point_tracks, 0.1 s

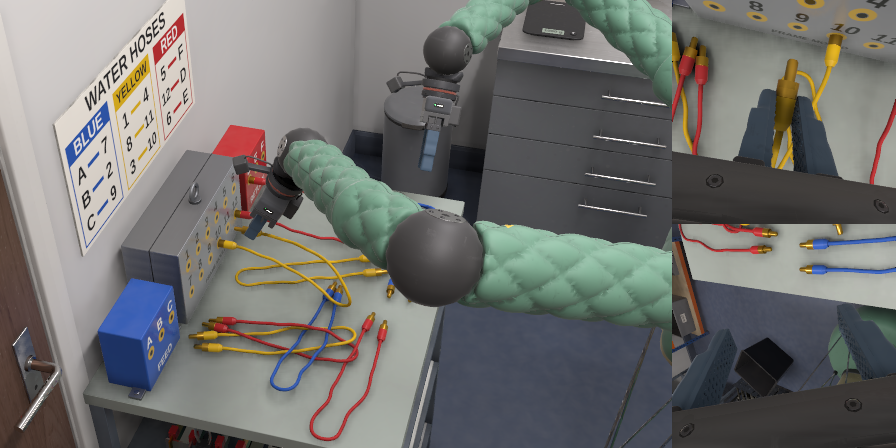R 165 -112 1713, -18 98 12, 4 -11 99, 78. L -150 8 1702, -46 61 65, 26 -61 75, 14. Base. Camera 1238, 1 -78 -63
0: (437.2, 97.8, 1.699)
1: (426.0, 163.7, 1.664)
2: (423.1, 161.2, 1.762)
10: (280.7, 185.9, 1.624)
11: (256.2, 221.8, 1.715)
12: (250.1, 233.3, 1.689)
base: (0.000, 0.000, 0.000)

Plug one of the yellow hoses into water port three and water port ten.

0: (436.8, 97.8, 1.700)
1: (426.2, 163.7, 1.664)
2: (423.2, 161.5, 1.762)
10: (271.3, 189.3, 1.645)
11: (246.2, 226.6, 1.731)
12: (242.6, 233.2, 1.716)
